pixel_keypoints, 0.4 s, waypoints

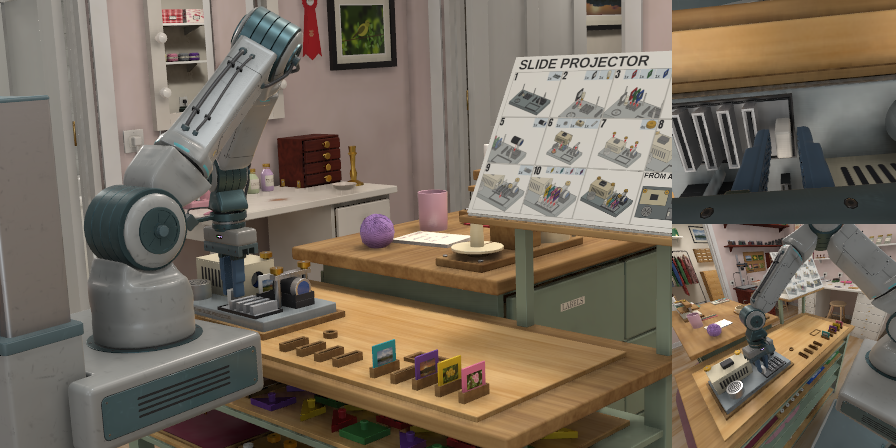R -196 125 1899, 5 98 17, -68 -9 73, 22. Base. Camera 505, -5 -98 -17

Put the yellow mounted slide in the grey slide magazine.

R397486490407582489396576491 B500500500
